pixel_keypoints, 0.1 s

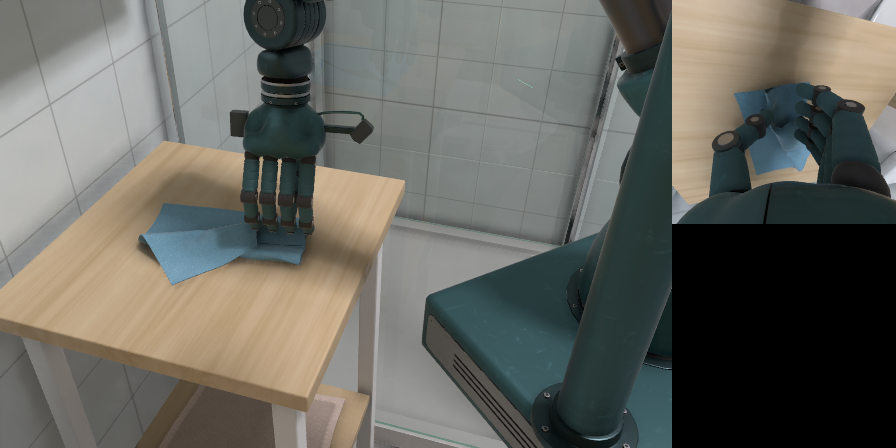R -65 -14 862, -3 91 40, -16 40 -90, 25, tips 0 -22 144, 35 21 147, 12 21 147, -12 21 147, -35 21 146. Camera 543, -1 -81 -59

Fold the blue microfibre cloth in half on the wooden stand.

R417343461427463481413496458t500488500i500511500m500511500r500511500l500511500
